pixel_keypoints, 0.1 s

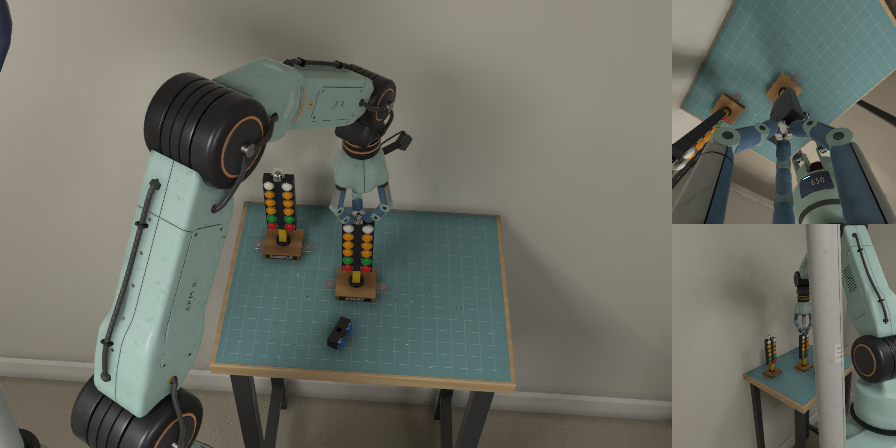R 39 -20 1265, 0 66 75, 11 74 -66, 17, tips 0 -17 146, 14 8 145, -15 8 147. Base. Camera 1149, 0 -66 -75

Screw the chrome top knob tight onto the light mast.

R525406501524475496520488505t500510496i490494495m512493494 B500500500
